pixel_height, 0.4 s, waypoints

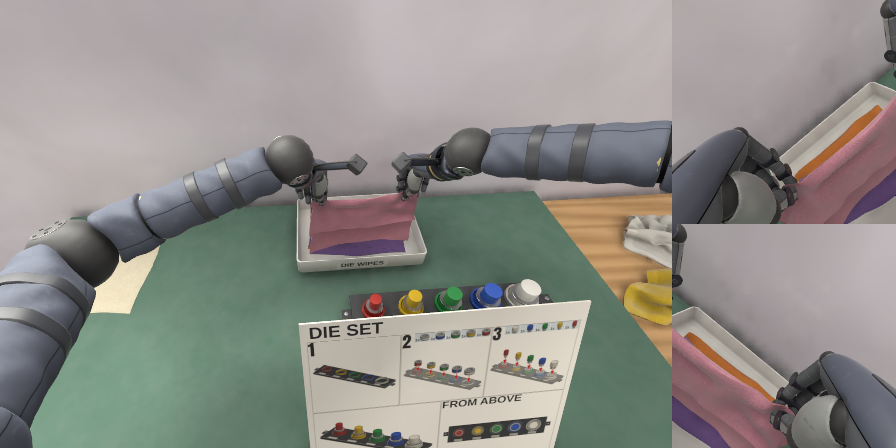R 157 462 501, -7 100 3, -21 -4 98, 0, tips 18 46 122, 21 57 126, 4 51 124, -13 49 122, -28 51 109. L -34 463 486, 7 100 4, -6 4 -100, 0, tips 17 -45 122, 21 -56 126, 2 -48 125, -13 -47 122, -28 -49 109. Base. Head 0 48. Camera 661, 0 74 67, 100 0 0

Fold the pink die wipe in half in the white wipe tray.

R404195199t502530482i498476489m501493496r500500500l500501500 L320199200t503469481i498522490m503510494r500500500l500500500 B500500500
